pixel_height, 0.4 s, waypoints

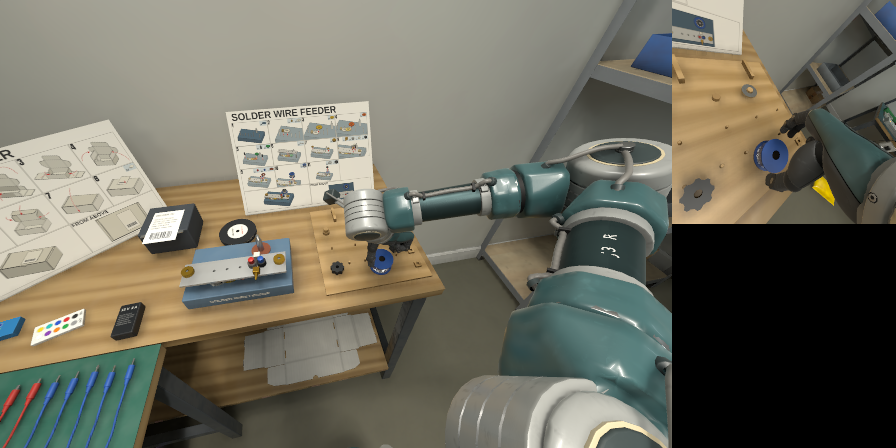R 112 487 404, 0 100 0, 71 0 70, 68, tips 15 5 125, 24 88 126, 6 89 125, -10 40 66, -21 39 59. Base. Head -31 44. Camera 554, 0 70 72, 100 0 0

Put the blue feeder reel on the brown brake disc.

R382253062516499501499t500500500i500500500m500500500r500500499l500500500 B500500500 E500500
